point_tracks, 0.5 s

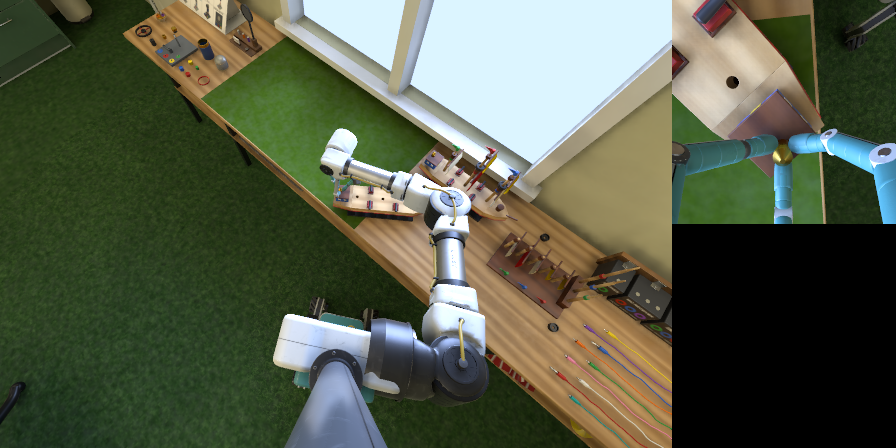R 16 -135 1193, -1 37 93, -98 18 -8, 11, tips 0 -12 199, 10 5 199, -10 6 199. Base. Camera 1194, 0 -36 -93
0: (339.6, 173.1, 1.082)
1: (342.7, 188.2, 1.194)
2: (335.1, 189.5, 1.192)
3: (0.000, -0.012, 0.199)
4: (0.010, 0.005, 0.199)
5: (-0.010, 0.006, 0.199)
base: (0.000, 0.000, 0.000)

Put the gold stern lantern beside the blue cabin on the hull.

0: (339.6, 173.1, 1.081)
1: (343.9, 187.9, 1.195)
2: (334.0, 189.7, 1.192)
3: (0.000, -0.018, 0.199)
4: (0.016, 0.008, 0.199)
5: (-0.016, 0.008, 0.199)
